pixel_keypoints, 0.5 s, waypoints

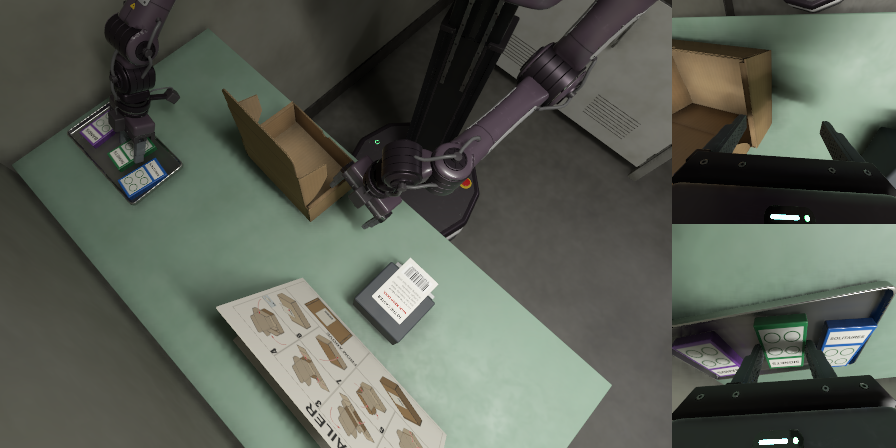R -483 -179 990, -37 58 73, 63 73 -26, 55. L 33 -44 883, -37 27 89, 61 79 2, 100. Base. Camera 902, 1 -34 -94

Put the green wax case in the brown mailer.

R287287421279339427294370428 L541438500 B500500500
